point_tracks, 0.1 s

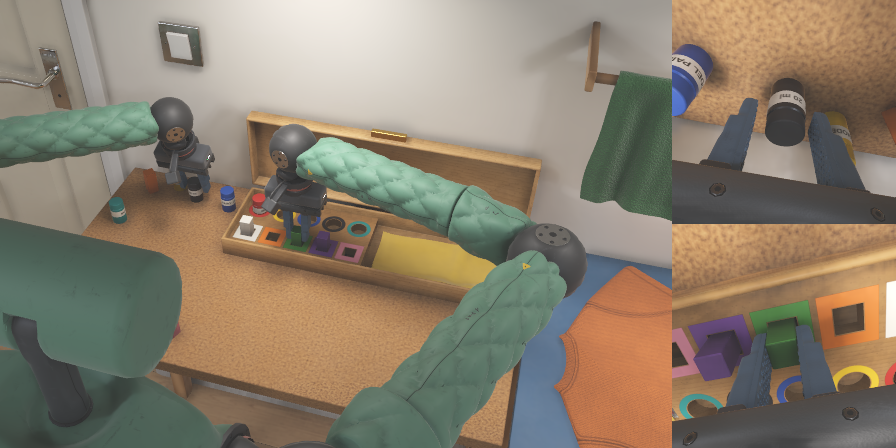R -77 18 1524, 0 75 67, -96 -18 21, 21. L -306 -87 1653, 7 55 83, -96 -19 21, 43. Base. Camera 1882, 0 -74 -67
0: (294.3, 185.3, 1.444)
1: (306.5, 234.0, 1.520)
2: (286.9, 230.2, 1.528)
10: (180.4, 147.8, 1.553)
11: (180.6, 180.4, 1.659)
12: (207.2, 185.6, 1.646)
base: (0.000, 0.000, 0.000)

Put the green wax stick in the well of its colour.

0: (294.0, 185.4, 1.445)
1: (308.8, 234.6, 1.519)
2: (284.0, 229.8, 1.530)
10: (180.4, 147.8, 1.553)
11: (181.4, 180.6, 1.659)
12: (206.3, 185.5, 1.646)
